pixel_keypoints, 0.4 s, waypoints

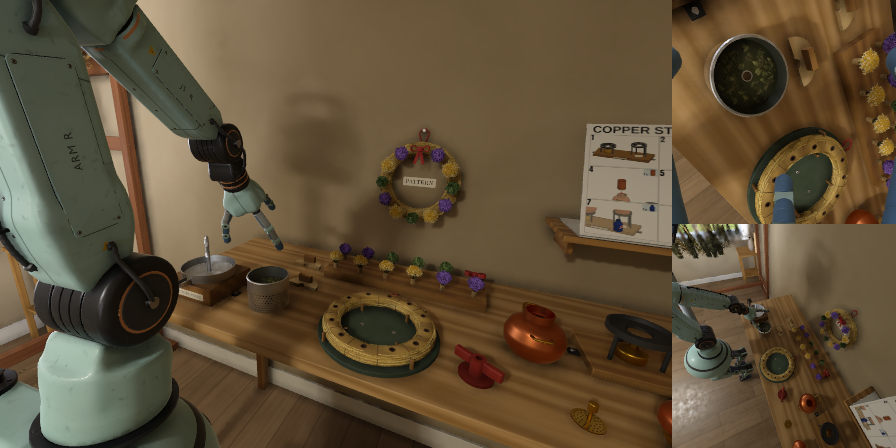R -193 12 758, 13 66 74, 95 -28 8, 142, tips 0 -82 147, 71 41 147, -71 41 147. Base. Camera 456, 3 -96 -28

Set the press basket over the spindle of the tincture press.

R410509545395567539456540538t500500500i500500500m500500500 B500500500
